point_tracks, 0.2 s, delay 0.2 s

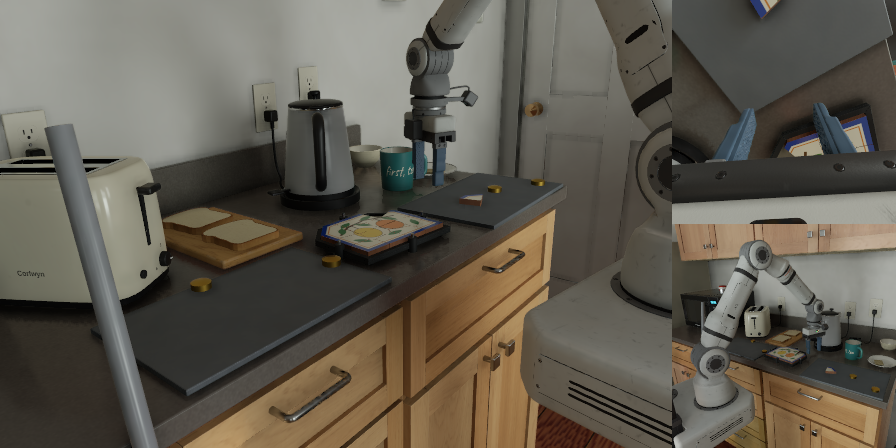R 181 -95 1102, 4 95 32, 41 27 -87, 57. Base. Camera 351, -4 -95 -32
0: (428.0, 113.2, 1.064)
1: (416.6, 171.0, 1.136)
2: (438.3, 178.9, 1.069)
base: (0.000, 0.000, 0.000)

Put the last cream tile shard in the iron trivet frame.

0: (470.0, 119.5, 1.112)
1: (461.0, 174.0, 1.186)
2: (475.0, 182.9, 1.114)
